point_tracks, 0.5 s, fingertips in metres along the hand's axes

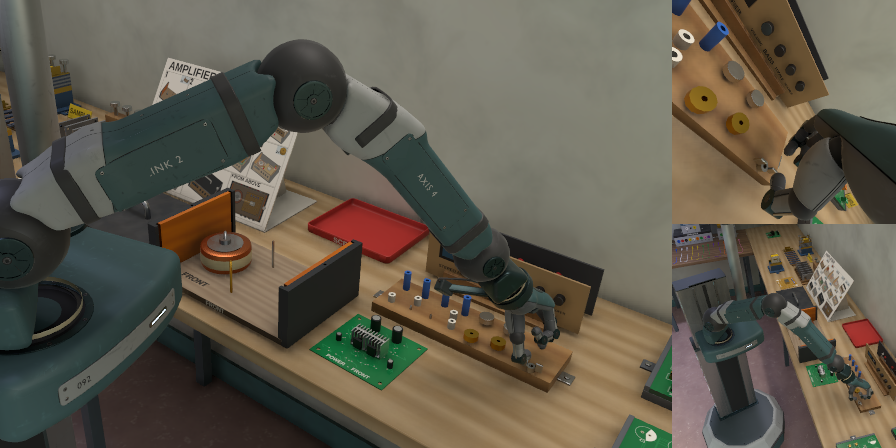R 309 204 1064, 19 96 23, 73 -29 61, 16, tips 17 25 106, 17 68 108, 6 44 74. Base. Camera 722, 5 -88 -48
0: (525.6, 282.5, 1.037)
1: (528.7, 360.2, 1.053)
2: (541.8, 350.6, 1.075)
3 thumb: (0.017, 0.025, 0.106)
4 index: (0.017, 0.068, 0.108)
5 middle: (0.006, 0.044, 0.074)
base: (0.000, 0.000, 0.000)

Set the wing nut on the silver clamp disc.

0: (521.2, 300.7, 1.052)
1: (525.1, 377.1, 1.068)
2: (538.0, 367.1, 1.090)
